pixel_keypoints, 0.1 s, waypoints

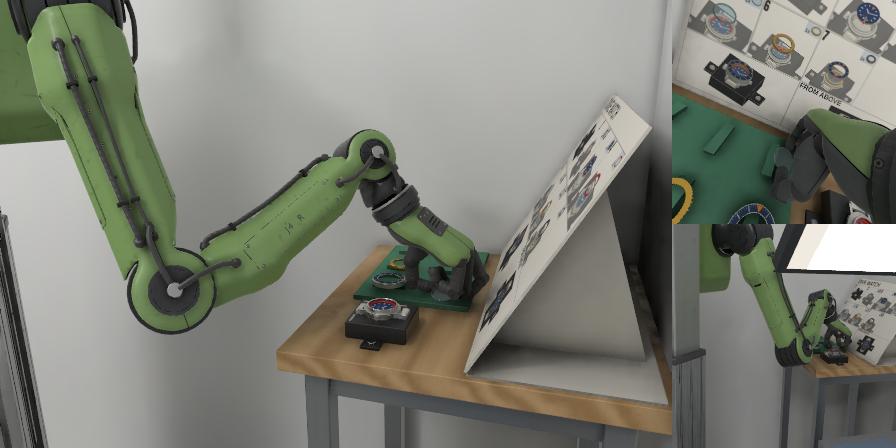R 147 101 822, 6 89 44, 91 14 -40, 16, tips 17 25 106, 17 68 107, 6 43 73, -10 41 64. Base. Camera 331, -3 -96 -27

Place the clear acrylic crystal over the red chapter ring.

R606480496598597491614601499t501504499i501496499m500500496r500500496 B500500500
